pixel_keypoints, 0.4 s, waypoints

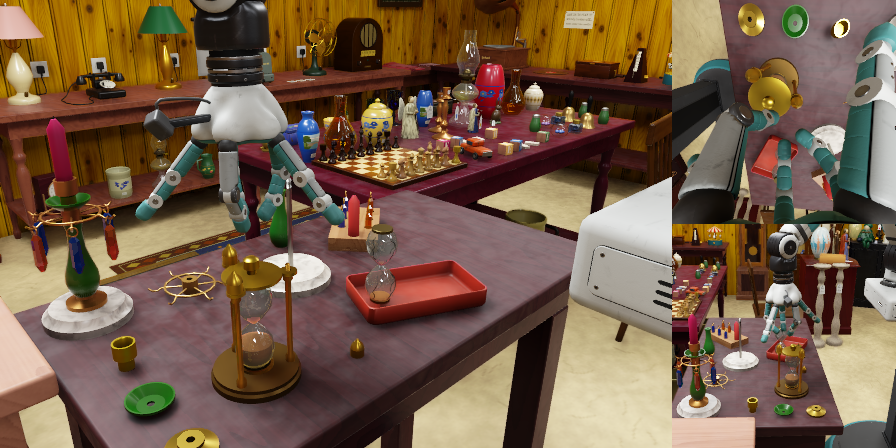R -103 -12 654, 3 94 33, 15 -34 93, 30, tips 0 -23 146, 111 -36 131, 14 18 146, -13 19 147, -109 -36 132. Camera 433, 0 -93 -37

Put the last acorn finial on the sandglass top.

R484364521496521534476502516t500500500i503499497m500500500r500500500l498499498
